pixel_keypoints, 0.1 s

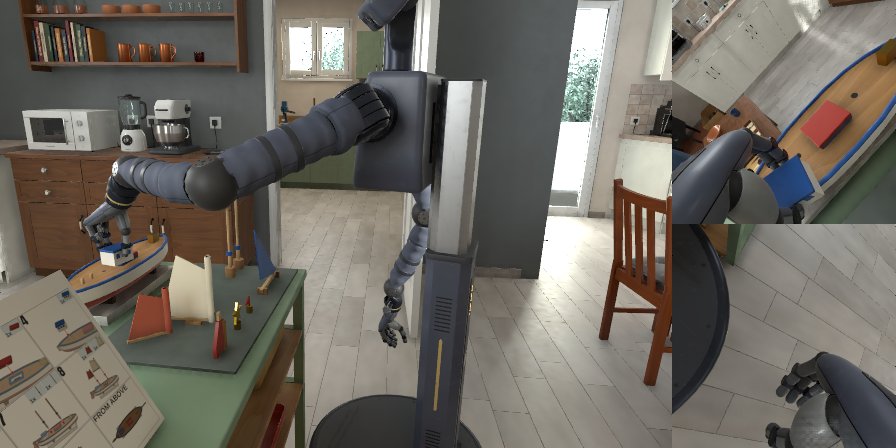R 231 432 1675, 57 81 16, -75 43 50, 31, tips 15 24 124, 21 70 125, 4 70 125, -12 70 122, -28 73 110. L -534 63 1107, 5 97 25, 93 5 -37, 37, tips 15 -19 124, 24 -72 125, 7 -72 125, -11 -43 56, -22 -42 50. Base. Camera 1286, 1 -96 -27

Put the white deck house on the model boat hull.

R543636500568670498555678502t500500500i500500500m500500500r500501500l500500500 L249469478265543484250542474t501485497i499509498m500509497r500500500l500500500 B500500500
